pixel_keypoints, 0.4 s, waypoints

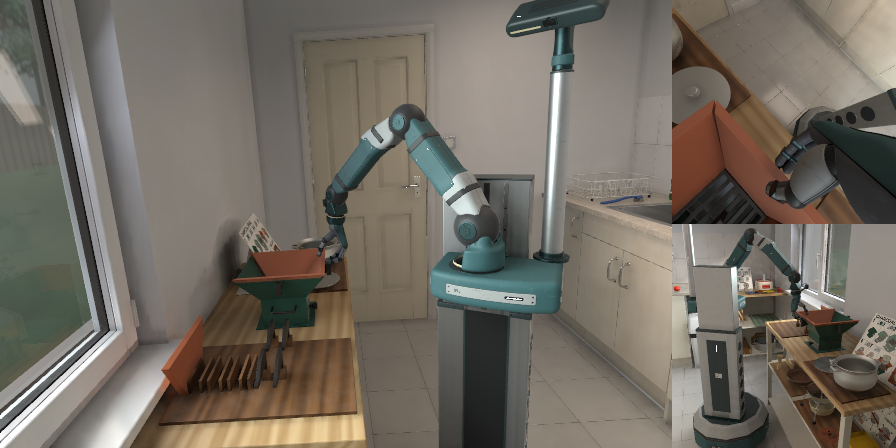R -42 115 1487, -63 75 19, 77 57 28, 22, tips 15 28 124, 21 66 125, 4 65 124. Base. Camera 668, -6 -97 -23

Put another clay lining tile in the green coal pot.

R512495491484527490496540493t500499500i500500500m500503501 B500500500
